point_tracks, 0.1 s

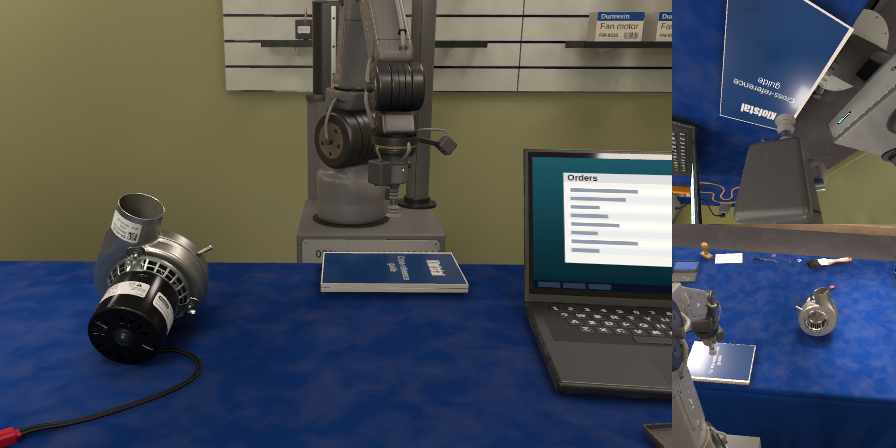R 90 -15 1006, 0 96 27, -58 -22 78, 40. Camera 355, 0 -96 -27
0: (394.3, 137.6, 0.974)
1: (404.9, 217.8, 0.983)
2: (380.0, 209.8, 1.030)

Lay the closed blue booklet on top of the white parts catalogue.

done
